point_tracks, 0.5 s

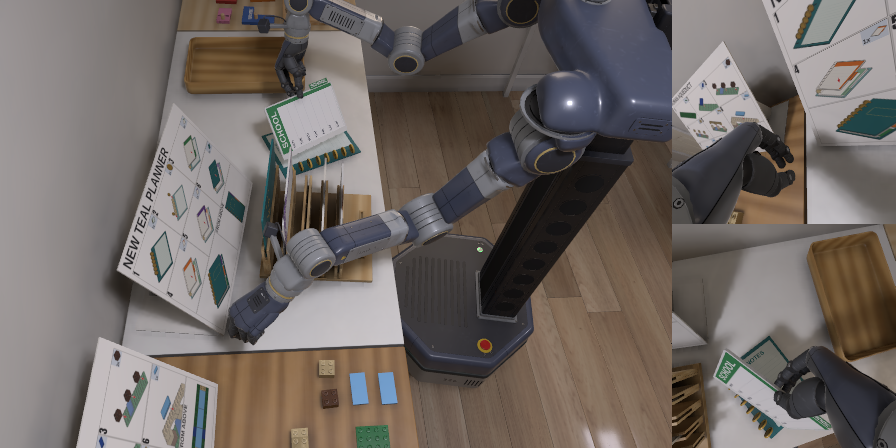R -98 -333 1351, 33 90 27, -61 -2 79, 0, tips 15 40 124, 23 54 125, 7 53 125, -10 43 55, -22 42 51. L -168 203 1043, -9 59 80, 86 -36 36, 8, tips 15 -36 125, 23 -58 126, 6 -58 125, -10 -40 66, -22 -39 59. Base. Camera 1075, 4 -57 -82
0: (280.1, 46.4, 1.318)
1: (299.0, 92.3, 1.343)
2: (294.7, 93.7, 1.359)
3: (0.015, 0.040, 0.124)
4: (0.023, 0.054, 0.125)
5: (0.007, 0.053, 0.125)
6: (-0.010, 0.043, 0.055)
7: (-0.022, 0.042, 0.051)
10: (247.7, 296.6, 0.947)
11: (256.5, 322.4, 1.048)
12: (243.6, 328.5, 1.038)
13: (0.015, -0.036, 0.125)
14: (0.023, -0.058, 0.126)
15: (0.006, -0.058, 0.125)
16: (-0.010, -0.040, 0.066)
17: (-0.022, -0.039, 0.059)
base: (0.000, 0.000, 0.000)

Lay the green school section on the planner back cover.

0: (281.4, 47.7, 1.368)
1: (298.4, 91.2, 1.371)
2: (296.4, 93.1, 1.390)
3: (0.018, 0.060, 0.116)
4: (0.022, 0.045, 0.122)
5: (0.005, 0.045, 0.120)
7: (-0.021, 0.041, 0.051)
13: (0.014, -0.035, 0.124)
14: (0.023, -0.059, 0.126)
